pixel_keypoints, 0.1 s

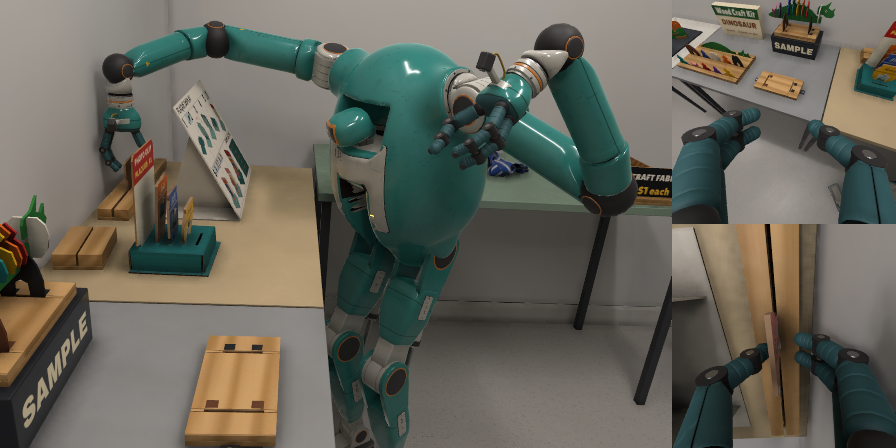R -531 -150 1481, -7 92 38, -100 -4 -8, 25, tips 0 -22 146, 12 19 147, -12 19 147. L 172 -110 879, -72 68 -10, -39 -29 87, 53, tips 0 36 145, 12 -34 147, -12 -34 146. Base. Camera 528, 7 -93 -37

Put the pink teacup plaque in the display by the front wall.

R287339500297411500283409500t500503500i500491497m500491497 L669310500599383502628395498t500500500i500500500m500500500 B500500500
